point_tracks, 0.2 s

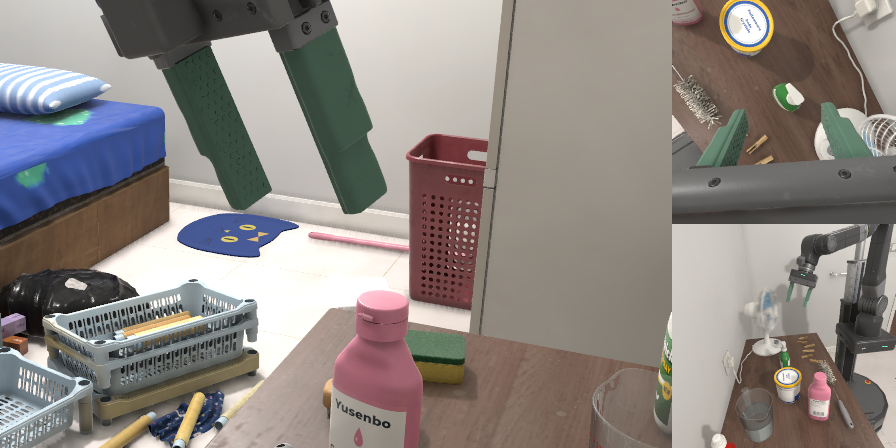R -18 -20 421, 35 86 37, 68 3 -73, 66. Camera 496, 5 -95 -32
0: (183.5, -89.0, 0.376)
1: (235.9, 177.5, 0.452)
2: (363.8, 177.2, 0.389)

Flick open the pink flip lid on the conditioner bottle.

0: (169.8, -67.0, 0.413)
1: (254.3, 166.9, 0.490)
2: (351.6, 164.3, 0.419)
